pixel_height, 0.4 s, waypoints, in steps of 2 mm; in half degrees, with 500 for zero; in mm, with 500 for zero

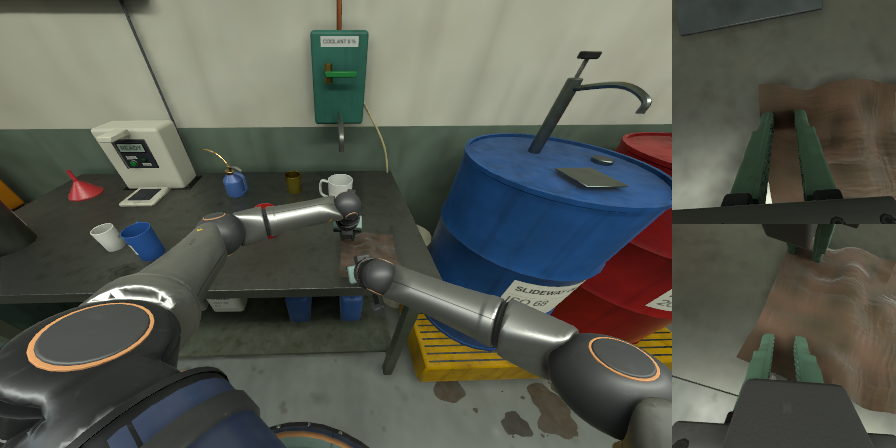R 50 518 424, -16 72 68, 97 -1 23, 20. L 39 518 553, 5 89 44, 100 -2 -8, 20. Camera 1396, 0 64 77, 100 0 0

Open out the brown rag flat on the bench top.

R365263450503517500534 L359233449503503500533
